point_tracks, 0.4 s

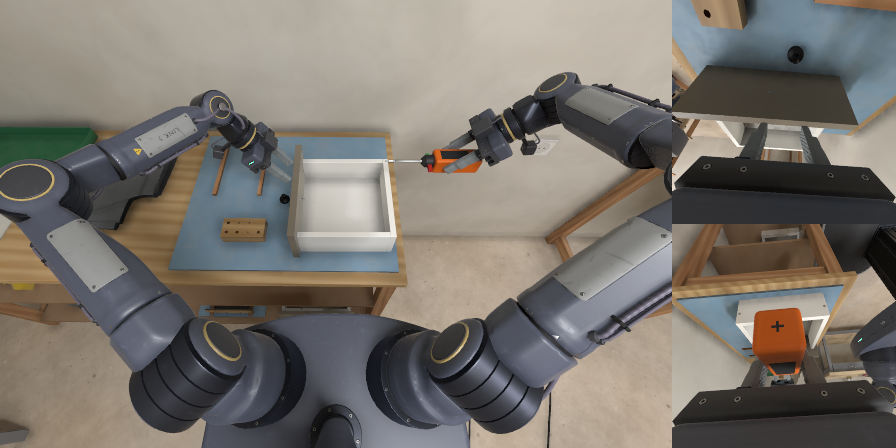R 262 -150 671, -69 37 62, 0 86 -50, 42. L -129 -142 749, 57 41 71, 1 -87 50, 46. Base. Head 0 60. Camera 746, 0 -50 -87
0: (500.6, 129.6, 0.596)
1: (444.2, 149.2, 0.686)
2: (449.5, 169.0, 0.655)
10: (249.8, 140.1, 0.664)
11: (286.9, 159.0, 0.765)
12: (284.4, 178.6, 0.732)
base: (0.000, 0.000, 0.000)
head: (0.002, 1.045)

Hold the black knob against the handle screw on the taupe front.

0: (449.2, 137.7, 0.615)
1: (401.2, 157.2, 0.703)
2: (403.9, 173.5, 0.677)
10: (231.2, 146.2, 0.691)
11: (277.4, 157.3, 0.771)
12: (274.5, 176.7, 0.738)
